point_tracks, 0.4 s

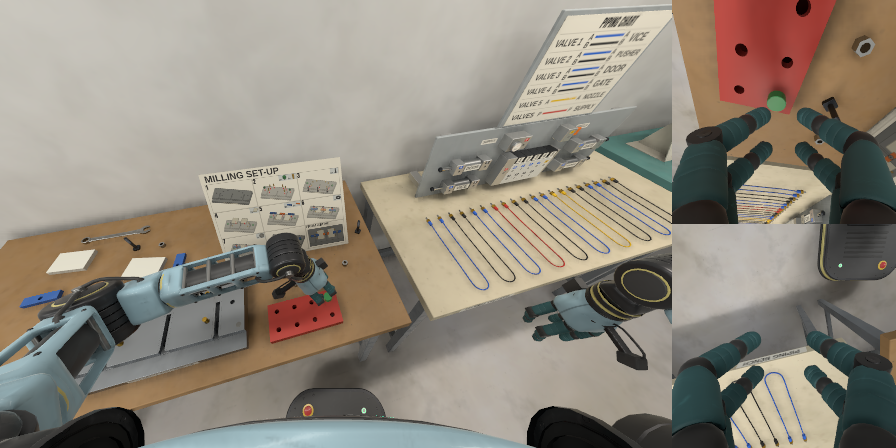R 450 219 477, 0 64 76, -100 0 0, 40, tips 19 -28 131, 19 28 131, -19 28 131, -19 -28 131. L -37 169 610, 27 49 83, -51 -66 56, 22, tips 19 19 131, 19 -19 131, -19 -19 131, -19 19 131. Base. Head 0 50. Camera 668, 0 -64 -76
0: (597.0, 305.7, 0.385)
1: (560.4, 326.1, 0.477)
2: (532.5, 326.2, 0.477)
3: (0.019, -0.028, 0.131)
4: (0.019, 0.028, 0.131)
5: (-0.019, 0.028, 0.131)
6: (-0.019, -0.028, 0.131)
10: (304.6, 271.2, 0.511)
11: (318.0, 278.9, 0.622)
12: (325.3, 291.5, 0.598)
13: (0.019, 0.019, 0.131)
14: (0.019, -0.019, 0.131)
15: (-0.019, -0.019, 0.131)
16: (-0.019, 0.019, 0.131)
base: (0.000, 0.000, 0.000)
head: (-0.001, 0.868)

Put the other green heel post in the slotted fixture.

0: (596.9, 305.9, 0.385)
1: (560.4, 326.2, 0.477)
2: (532.4, 326.2, 0.477)
10: (316.5, 274.7, 0.532)
11: (328.2, 280.7, 0.643)
12: (335.6, 293.0, 0.620)
14: (0.019, -0.020, 0.131)
